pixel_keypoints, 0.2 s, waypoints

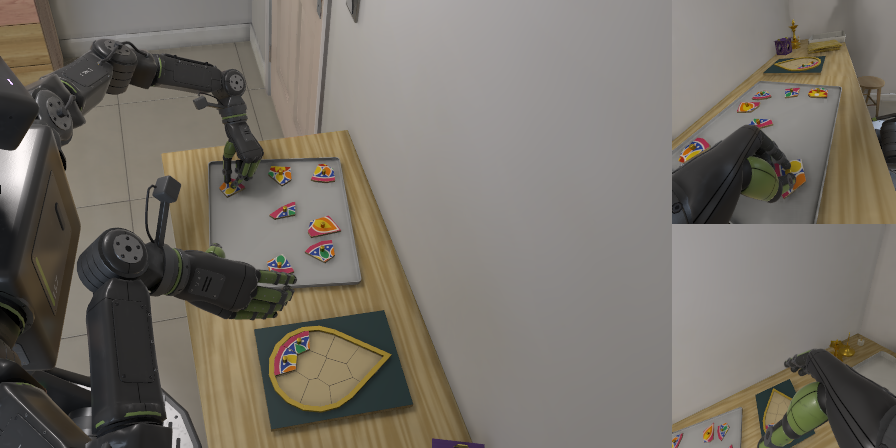R -119 59 1003, 21 -7 97, 90 40 -17, 96, tips 15 -12 123, 21 106 124, 4 106 125, -13 107 122, -28 104 102. L -245 -101 1675, -35 82 45, -77 -53 36, 0, tips 15 -36 124, 16 -56 125, 6 -43 72, -10 -40 64, -21 -39 57. Base. Camera 1264, 8 -64 -77

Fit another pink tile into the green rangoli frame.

R384580500 L411366498392429499400438498t500492498i501508498m500500497r500500497l501499498 B500500500
